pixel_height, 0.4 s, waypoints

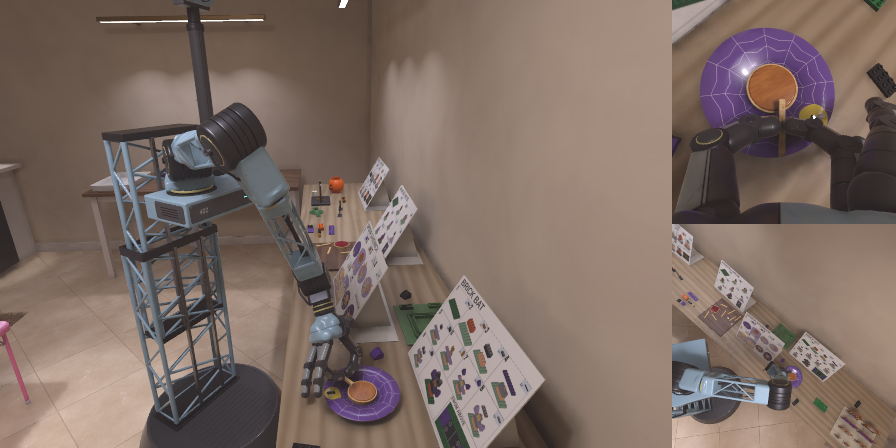R 8 756 861, 29 81 -51, -77 -12 -63, 2, tips 0 -16 158, 30 110 168, 0 9 160, -30 110 168. Base. Camera 792, -1 34 94, 100 2 0

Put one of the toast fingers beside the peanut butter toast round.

R343378031500500500498t500502499i500500500m500497498r500500500
